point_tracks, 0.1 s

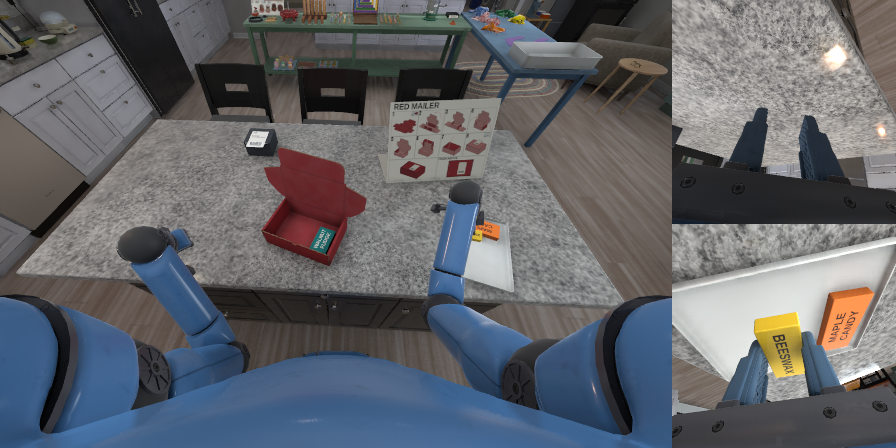R 450 29 769, 45 49 74, 27 -87 41, 36. L -458 66 662, -32 11 94, -82 47 -33, 34. Base. Head 0 55. Camera 1758, 0 -57 -82
0: (465.2, 213.2, 0.680)
1: (465.7, 238.9, 0.758)
2: (466.2, 224.4, 0.781)
10: (163.4, 244.6, 0.549)
11: (170.2, 250.0, 0.653)
12: (189.4, 240.8, 0.671)
base: (0.000, 0.000, 0.000)
head: (0.001, 0.961)

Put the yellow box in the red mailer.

0: (450.3, 219.0, 0.645)
1: (453.8, 240.7, 0.730)
2: (452.6, 225.1, 0.749)
10: (163.1, 244.8, 0.549)
11: (169.9, 250.2, 0.653)
12: (189.2, 240.9, 0.671)
